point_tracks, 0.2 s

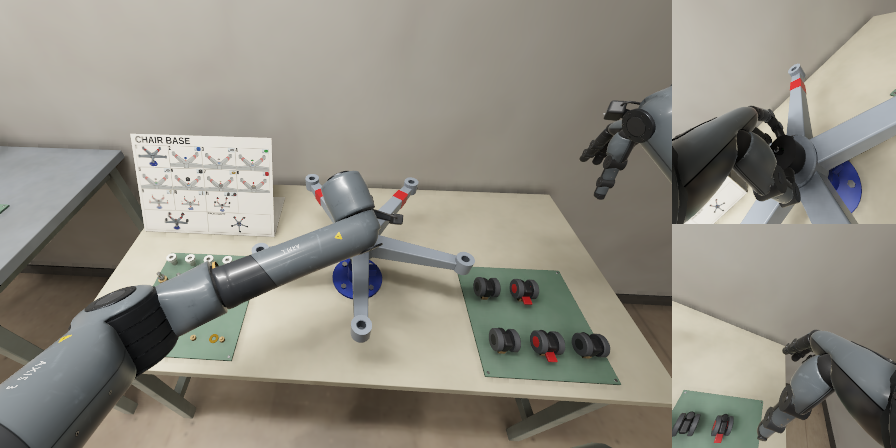R 490 -95 566, 1 70 72, 41 -66 63, 96, tips 17 -13 122, 29 106 123, 6 107 125, -18 107 121. L 56 13 709, 0 68 73, -21 72 -67, 27, tips 18 -17 108, 27 -76 109, 6 -45 64, -14 -43 56. Base. Head -10 46. Camera 711, 0 -70 -72
0: (642.2, 110.7, 0.480)
1: (600.4, 190.4, 0.529)
2: (592.0, 156.3, 0.603)
3: (0.017, -0.013, 0.122)
4: (0.029, 0.106, 0.123)
5: (0.006, 0.107, 0.125)
6: (-0.018, 0.107, 0.121)
10: (362.1, 189.8, 0.622)
11: (357.4, 236.1, 0.694)
12: (360.4, 221.6, 0.725)
13: (0.018, -0.017, 0.108)
14: (0.027, -0.076, 0.109)
15: (0.006, -0.045, 0.064)
16: (-0.014, -0.043, 0.056)
base: (0.000, 0.000, 0.000)
head: (-0.176, 0.801)

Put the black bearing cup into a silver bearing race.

0: (642.2, 110.6, 0.480)
1: (600.4, 190.4, 0.529)
2: (591.9, 156.2, 0.603)
10: (362.1, 189.8, 0.622)
11: (357.2, 236.7, 0.692)
12: (360.5, 221.1, 0.726)
13: (0.018, -0.014, 0.108)
14: (0.027, -0.079, 0.110)
16: (-0.013, -0.043, 0.056)
head: (-0.179, 0.801)
